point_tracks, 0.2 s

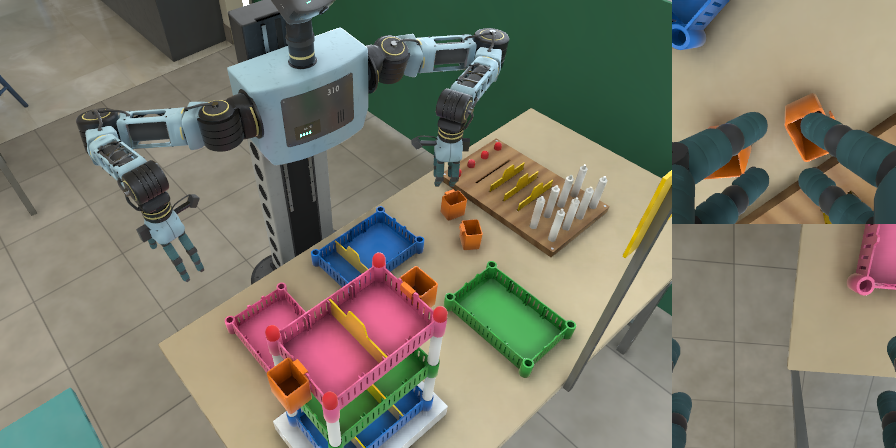R -355 69 1242, 5 67 74, 70 50 -51, 112, tips 19 -66 131, 19 66 131, -19 66 131, -19 -66 131. L 280 -120 1449, 4 68 73, 5 -73 68, 18, tips 19 17 131, 19 -17 131, -19 -17 131, -19 17 131. Base. Camera 1144, -5 -68 -74
0: (159.4, 217.0, 1.154)
1: (158.8, 238.5, 1.276)
2: (191.5, 270.2, 1.208)
3: (0.019, -0.066, 0.131)
4: (0.019, 0.066, 0.131)
5: (-0.019, 0.066, 0.131)
6: (-0.019, -0.066, 0.131)
10: (448.4, 139.6, 1.362)
11: (442.7, 171.5, 1.462)
12: (443.9, 181.4, 1.436)
13: (0.019, 0.017, 0.131)
14: (0.019, -0.017, 0.131)
15: (-0.019, -0.017, 0.131)
16: (-0.019, 0.017, 0.131)
base: (0.000, 0.000, 0.000)

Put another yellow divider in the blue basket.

0: (159.4, 216.9, 1.154)
1: (158.8, 238.5, 1.276)
2: (191.5, 270.2, 1.208)
10: (472.1, 129.4, 1.391)
11: (463.6, 161.3, 1.491)
12: (468.4, 170.6, 1.466)
